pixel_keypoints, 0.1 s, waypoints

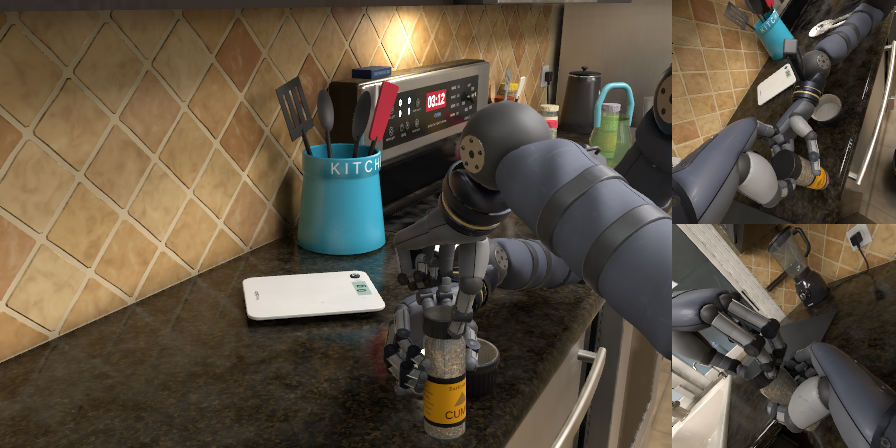R 112 145 753, 15 51 -85, -99 5 -14, 35, tips 16 20 124, 21 70 126, 4 71 126, -12 71 122, -28 87 110. L 116 94 740, 0 96 29, 34 27 -90, 34, tips 9 -23 124, 25 -70 125, 7 -75 125, -10 -41 57, -22 -41 52. Camera 1395, 0 -96 -30

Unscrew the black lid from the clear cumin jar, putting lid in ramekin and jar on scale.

R578602501624701500586706503t503542483i499475491m500485495r501492498l500500500 L614464504628636529590628482t513458482i496523493m498523492r499498499l500500500
